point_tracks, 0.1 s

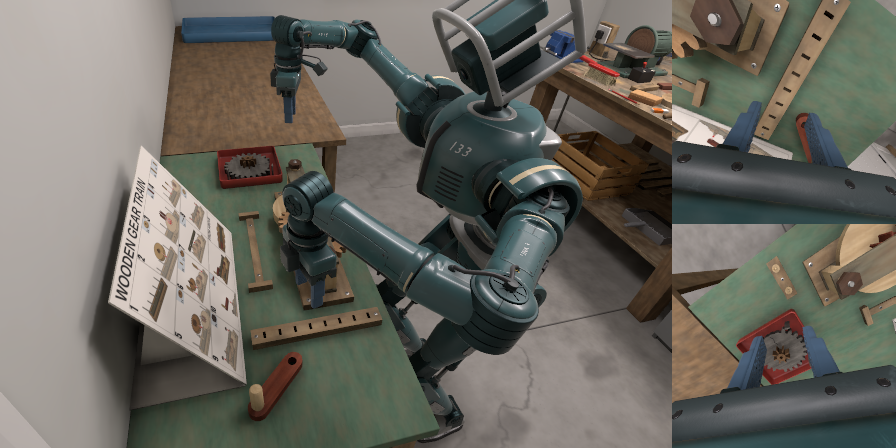R -123 -294 1114, -4 77 63, -7 63 -77, 44. L -49 118 758, -4 77 64, 49 57 -66, 52. Base. Camera 694, 4 -77 -63
0: (287.8, 67.9, 1.038)
1: (290.9, 108.2, 1.139)
2: (287.3, 118.3, 1.089)
10: (307.5, 238.9, 0.681)
11: (317.1, 301.7, 0.734)
12: (299.3, 275.2, 0.781)
base: (0.000, 0.000, 0.000)

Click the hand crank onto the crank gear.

0: (287.2, 62.3, 1.046)
1: (288.5, 102.7, 1.146)
2: (288.7, 112.7, 1.098)
10: (297.8, 271.7, 0.670)
11: (312.1, 330.6, 0.727)
12: (285.6, 306.8, 0.765)
